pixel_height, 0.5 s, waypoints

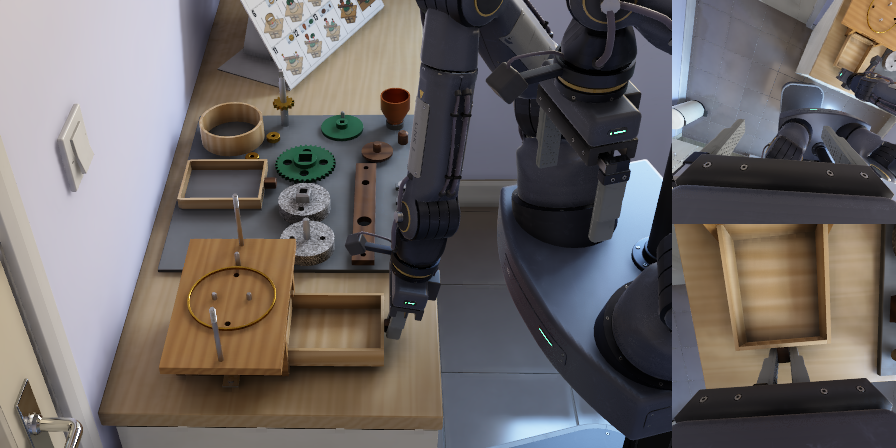R 49 1035 976, -20 98 1, 4 0 100, 15. L 211 577 719, 0 100 0, -25 0 97, 110. Base. Camera 1070, -2 65 76, 100 4 0

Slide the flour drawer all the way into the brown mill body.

R329324034500500500485 L572189493500500500500 B500500500
